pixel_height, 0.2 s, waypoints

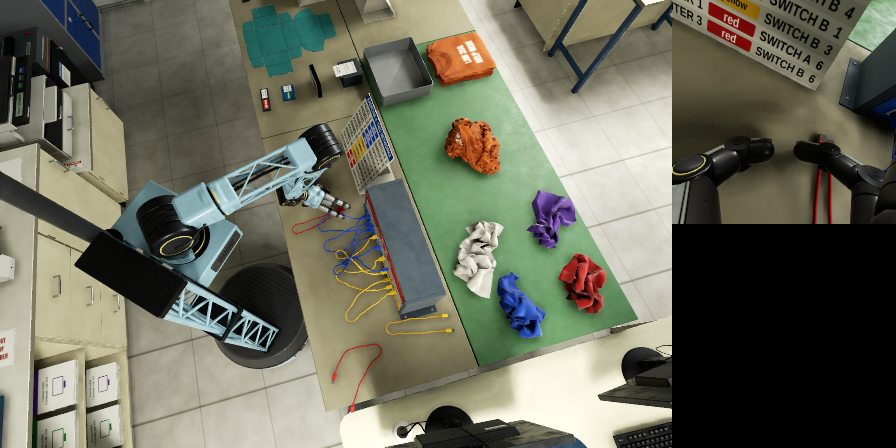R -102 1616 785, 64 70 31, 59 -19 -78, 20, tips 0 -23 158, 30 125 157, 0 21 160, -30 125 157. Camera 1659, -5 93 37, 100 5 0

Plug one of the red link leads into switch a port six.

R332200051501517500499t500500500i500501500m500499501r500500500
